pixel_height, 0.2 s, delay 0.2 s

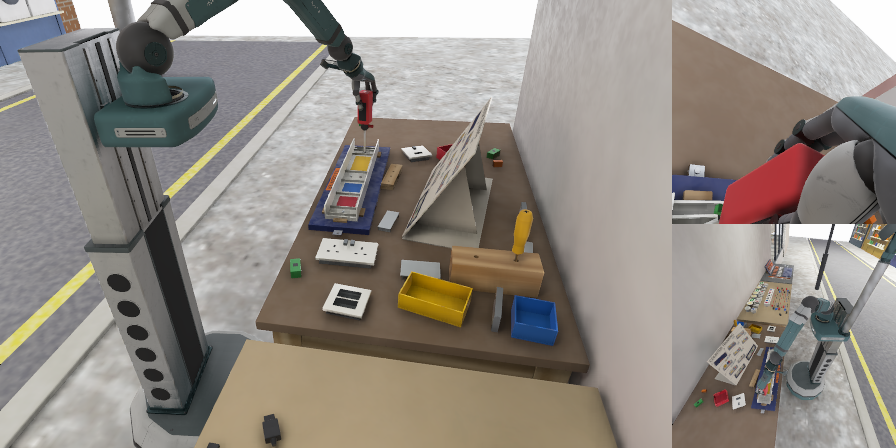R 82 489 1507, 3 100 0, 72 -3 70, 35, tips 4 20 123, 24 67 125, 7 73 126. Base. Camera 688, -2 54 84, 100 3 0

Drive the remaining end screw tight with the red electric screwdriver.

R363105194500500500484t512540486i497482494m499479492 B500500500
